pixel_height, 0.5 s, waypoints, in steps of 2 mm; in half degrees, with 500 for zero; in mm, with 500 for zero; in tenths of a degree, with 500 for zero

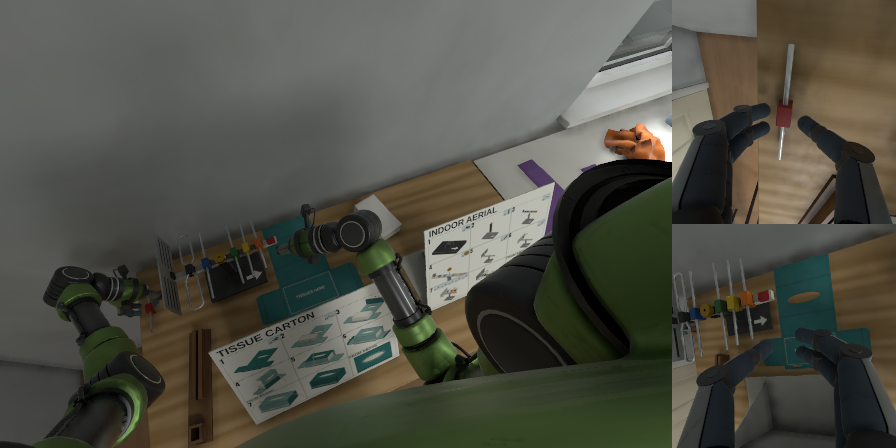R -98 698 335, -35 88 32, 91 25 32, 24, tips 0 -21 145, 12 20 146, -12 20 146. L -561 907 245, -8 100 -4, 92 9 37, 30, tips 0 24 145, 12 -23 146, -12 -23 147. Base. Camera 1708, 0 86 50, 100 0 0

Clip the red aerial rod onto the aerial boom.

R296247505500500500501t500500500i500500500m500500500 L147307394500501500493t500495500i500505500m500506500 B500499500
